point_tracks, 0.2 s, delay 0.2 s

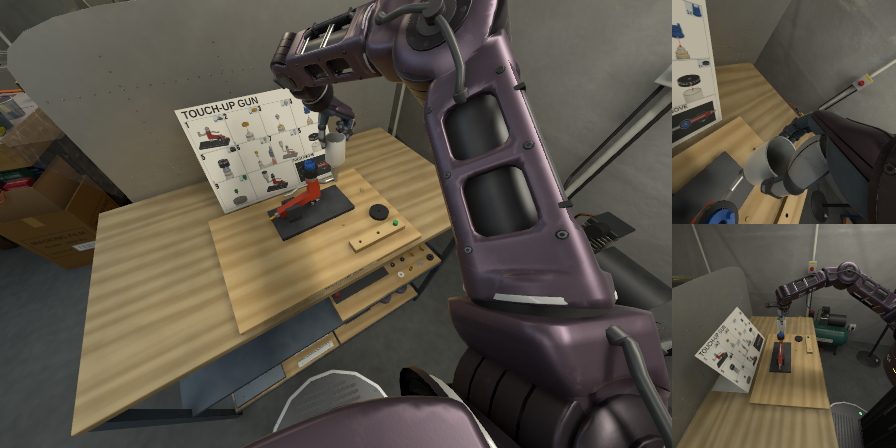R -2 -210 555, 0 64 77, 78 -48 40, 54, tips 12 5 105, 20 72 106, 5 71 106, -8 34 51, -18 33 45. Base. Camera 1380, 0 -64 -77
0: (333.9, 84.1, 0.463)
1: (322.1, 143.3, 0.540)
2: (345.4, 133.4, 0.570)
3: (0.012, 0.005, 0.105)
4: (0.020, 0.072, 0.106)
5: (0.005, 0.071, 0.106)
6: (-0.008, 0.034, 0.051)
7: (-0.018, 0.033, 0.045)
base: (0.000, 0.000, 0.000)

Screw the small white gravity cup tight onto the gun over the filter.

0: (333.6, 84.6, 0.464)
1: (327.3, 145.9, 0.535)
2: (340.2, 131.7, 0.578)
5: (0.005, 0.073, 0.106)
6: (-0.008, 0.034, 0.054)
7: (-0.018, 0.033, 0.048)
